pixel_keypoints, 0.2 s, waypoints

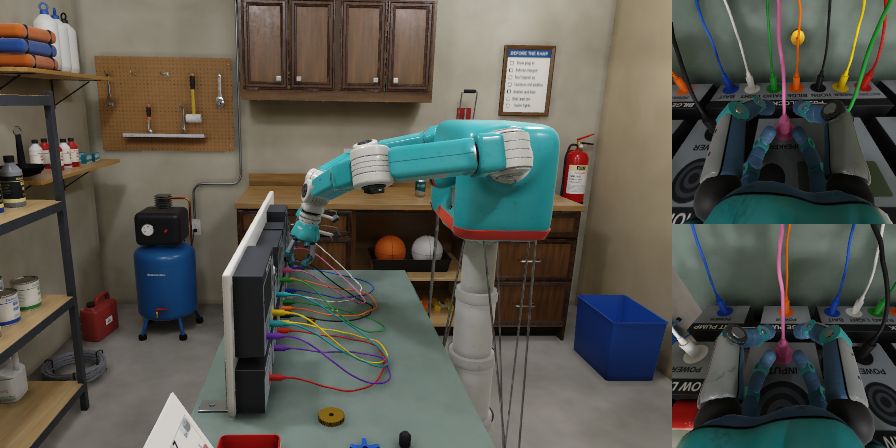R -115 59 1653, -27 93 23, -66 -1 -75, 31, tips 0 -22 123, 23 0 123, 0 23 123, -23 0 123. L -110 113 1437, -26 94 23, 69 34 -64, 32, tips 0 22 123, 22 0 123, 0 -23 123, -23 0 123. Base. Camera 626, 2 -97 -24

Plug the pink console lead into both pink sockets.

R484470501481520503468520499t500500500i500500500m500500500r500500500 L483494497478555499468547495t500500500i500500500m500500500r501500500 B500500500
